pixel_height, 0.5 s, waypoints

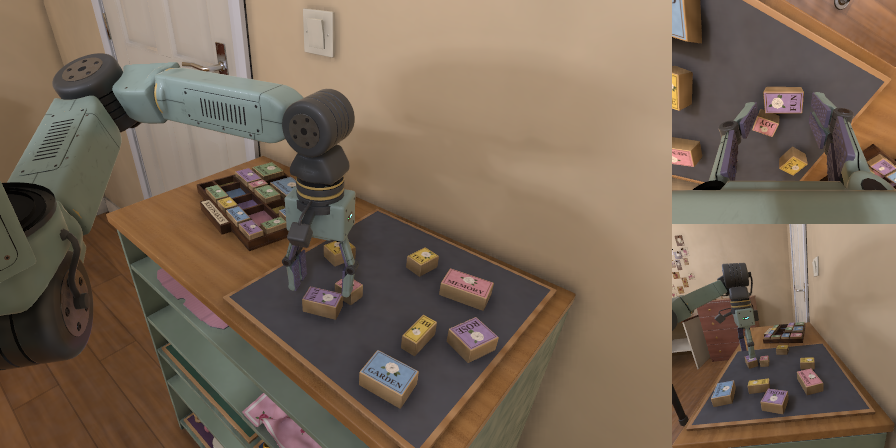R -21 427 517, 0 100 0, -94 0 34, 67. Base. Camera 494, 0 53 84, 100 0 0

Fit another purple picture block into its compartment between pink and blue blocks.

R321291043500500500500 B500500500
